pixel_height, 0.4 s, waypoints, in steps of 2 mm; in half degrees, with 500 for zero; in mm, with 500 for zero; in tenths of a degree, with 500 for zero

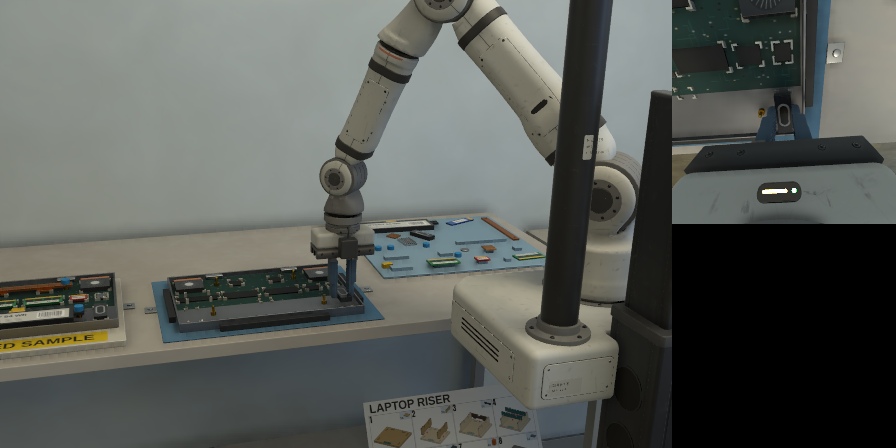R 18 575 1430, 0 100 0, 96 0 29, 21. Base. Camera 1430, 0 30 95, 100 -1 0

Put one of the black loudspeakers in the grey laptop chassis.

R341291426500500500494 B500500500
